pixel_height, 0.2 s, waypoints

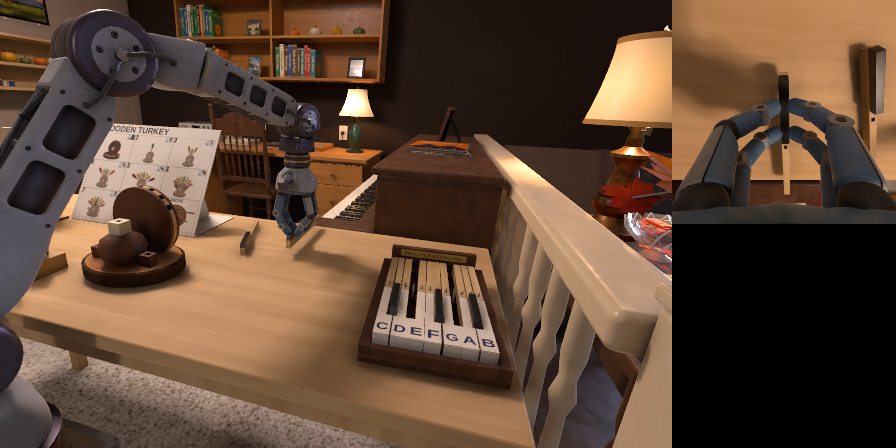R -86 287 837, -1 100 0, -97 -1 26, 6, tips 18 -10 146, 18 12 147, -18 12 146, -18 -10 147. Camera 344, 1 31 95, 100 -3 0

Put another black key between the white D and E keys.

R299211100500500500494t500511495i500482492m500483492r500517491
